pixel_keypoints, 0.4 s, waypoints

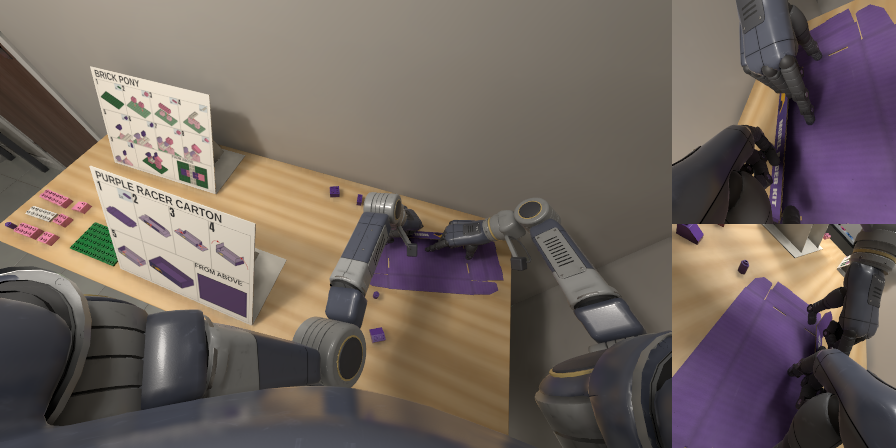R 323 83 752, 1 51 86, -98 -18 12, 69, tips 15 -9 124, 15 105 124, 6 44 73, -10 41 65, -21 39 59. L 186 41 771, -11 49 87, -90 33 -30, 29, tips 16 -15 108, 16 -76 106, 6 -44 74, -10 -40 66, -22 -39 60. Base. Camera 1478, 0 -52 -86

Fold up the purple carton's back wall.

R628514514625548513597540511t500500500i500498501m500500500r500500500l500500500 L580482455554521456571511462t501500500i498493506m500500500r501500500l500500501 B500500500
